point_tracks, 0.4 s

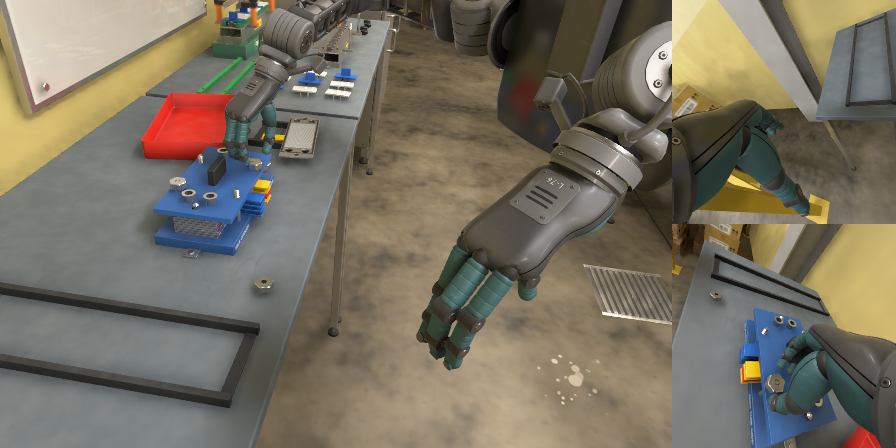R -153 -133 951, -4 83 56, -68 39 -62, 37, tips 15 18 124, 23 71 125, 6 71 124, -10 40 66. L 128 76 445, -6 83 56, 85 -26 46, 96, tips 15 12 123, 21 -106 124, 4 -106 125, -12 -107 122. Base. Camera 533, 5 -83 -56
0: (250.0, 89.0, 0.884)
1: (265.0, 147.1, 0.969)
2: (241.1, 156.3, 0.933)
3: (0.015, 0.018, 0.124)
4: (0.023, 0.071, 0.125)
5: (0.006, 0.071, 0.124)
6: (-0.010, 0.040, 0.066)
10: (516.8, 191.6, 0.377)
11: (526.4, 288.6, 0.472)
12: (431.4, 333.5, 0.418)
13: (0.015, 0.012, 0.123)
14: (0.021, -0.106, 0.124)
15: (0.004, -0.106, 0.125)
16: (-0.012, -0.107, 0.122)
base: (0.000, 0.000, 0.000)

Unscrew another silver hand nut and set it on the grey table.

0: (249.6, 90.3, 0.883)
1: (268.6, 152.6, 0.954)
2: (237.7, 153.1, 0.947)
3: (0.015, 0.021, 0.124)
4: (0.023, 0.073, 0.126)
5: (0.006, 0.073, 0.125)
6: (-0.010, 0.040, 0.067)
10: (518.2, 192.0, 0.376)
11: (527.6, 289.3, 0.470)
12: (432.5, 334.5, 0.417)
